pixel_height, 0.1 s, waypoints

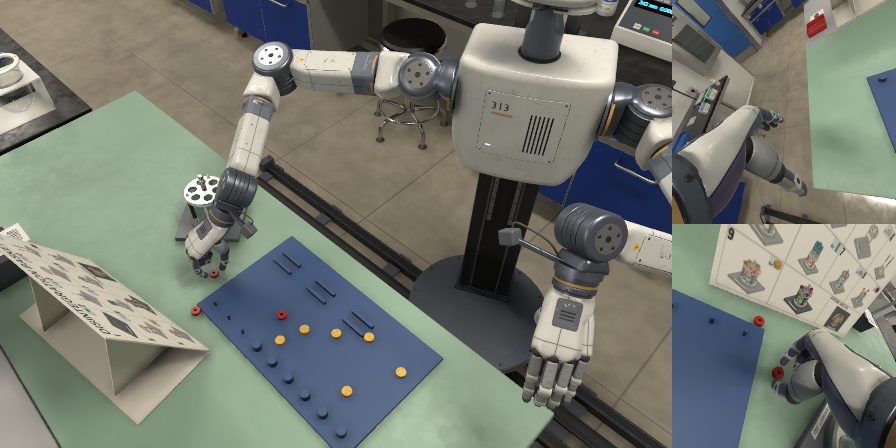R -337 984 768, 0 100 0, -88 0 -48, 14, tips 15 26 124, 15 68 125, 6 43 74, -10 40 66, -21 39 60. L 265 778 407, 0 100 0, 36 0 93, 96, tips 15 12 123, 21 -106 124, 4 -106 125, -13 -107 122, -28 -104 102. Base. Camera 1008, -4 74 67, 100 6 0

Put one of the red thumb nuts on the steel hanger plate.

R213271015501501500499t500500500i499500500m500500499l500500500 L536361230 B500500500
